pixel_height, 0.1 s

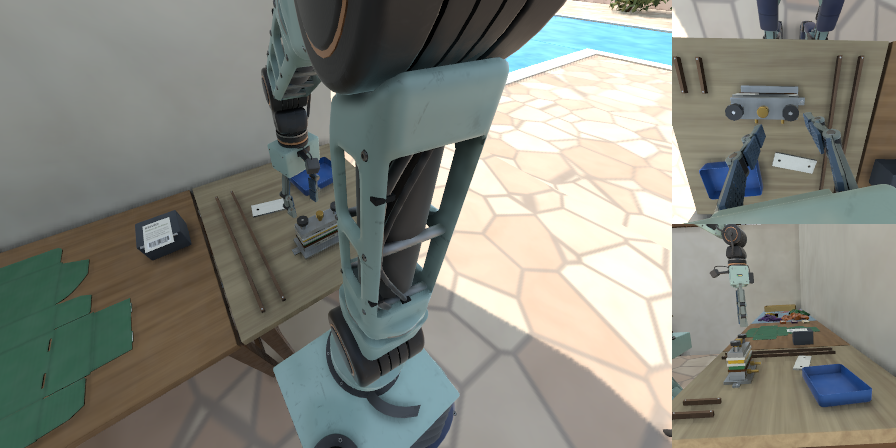R -90 432 432, 0 100 0, -67 0 -74, 69. Camera 625, 0 77 64, 100 0 0

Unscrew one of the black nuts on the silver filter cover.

R301204188500500500477
